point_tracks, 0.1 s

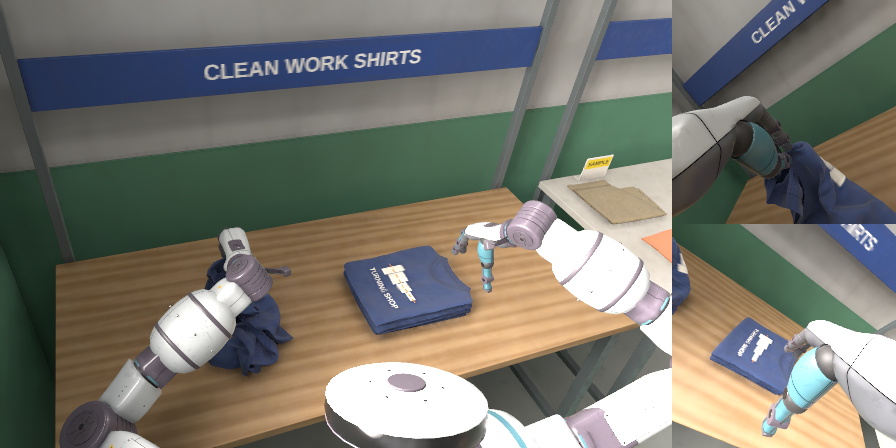R 349 109 1434, -8 78 62, -34 -61 72, 119, tips 21 -14 152, 30 130 154, 6 130 155. L -282 85 1514, -30 33 90, 32 92 -23, 0, tips 20 -46 152, 31 -66 154, 6 -68 154. Base. Camera 1262, 8 -78 -62
0: (482.9, 229.3, 1.359)
1: (486.3, 284.2, 1.384)
2: (458.1, 248.2, 1.484)
3: (0.021, -0.014, 0.152)
4: (0.030, 0.130, 0.154)
5: (0.006, 0.130, 0.155)
10: (237.1, 241.3, 1.407)
11: (231.6, 258.1, 1.512)
12: (229.5, 251.0, 1.516)
13: (0.020, -0.046, 0.152)
14: (0.031, -0.066, 0.154)
15: (0.006, -0.068, 0.154)
base: (0.000, 0.000, 0.000)

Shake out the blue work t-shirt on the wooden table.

0: (483.0, 229.2, 1.359)
1: (486.3, 284.1, 1.384)
2: (458.1, 248.2, 1.484)
10: (234.6, 240.5, 1.456)
11: (230.4, 259.1, 1.559)
12: (228.5, 252.5, 1.565)
13: (0.025, -0.074, 0.141)
14: (0.029, -0.048, 0.146)
15: (0.006, -0.059, 0.150)
